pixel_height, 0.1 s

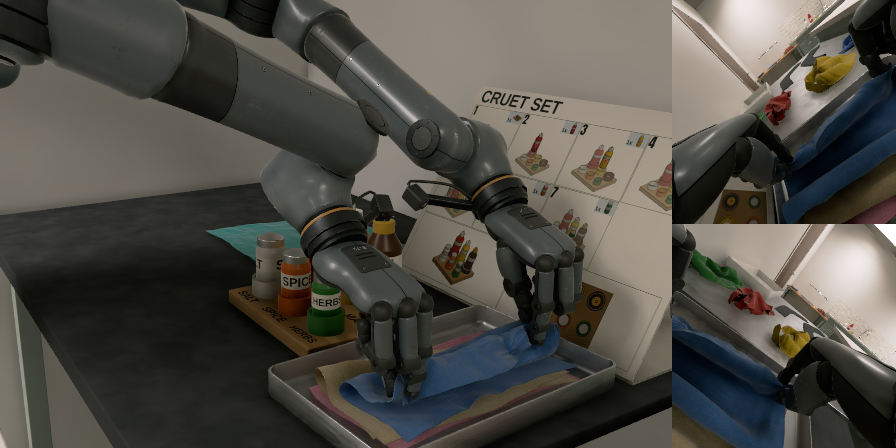R 64 340 645, 12 98 -18, 54 -21 -82, 0, tips 14 39 123, 24 51 125, 6 45 68, -13 41 60. L 221 339 766, 13 98 -17, -51 21 83, 0, tips 13 -40 123, 24 -51 125, 6 -44 68, -13 -41 60. Base. Camera 390, 0 28 96, 100 -1 0

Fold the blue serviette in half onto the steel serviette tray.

R403380051500500500500t503496501i500508500m500499506r500500506 L540329051500500500501t505505500i501493500m500500507r500500506 B500500500
